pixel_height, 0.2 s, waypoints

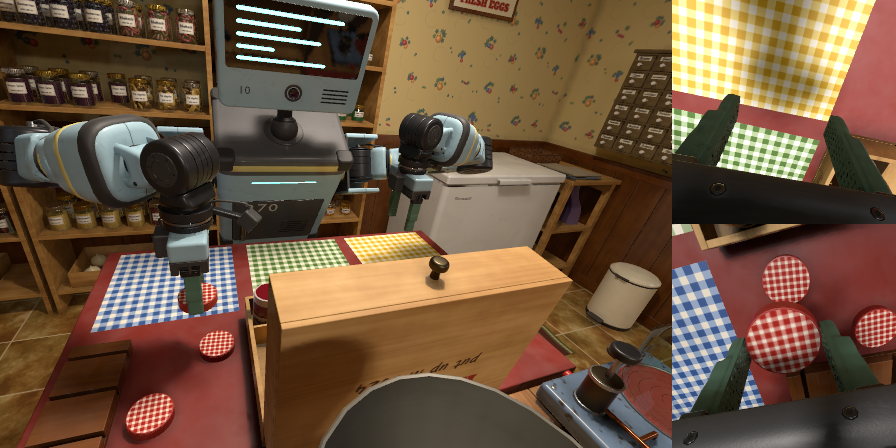R -182 346 403, 0 100 0, 33 0 -95, 57. L 193 325 706, -1 100 0, 34 0 -94, 70. Base. Camera 468, 5 45 89, 99 -11 0

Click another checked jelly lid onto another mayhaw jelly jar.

R218276145500500500490 L399218143500500500500
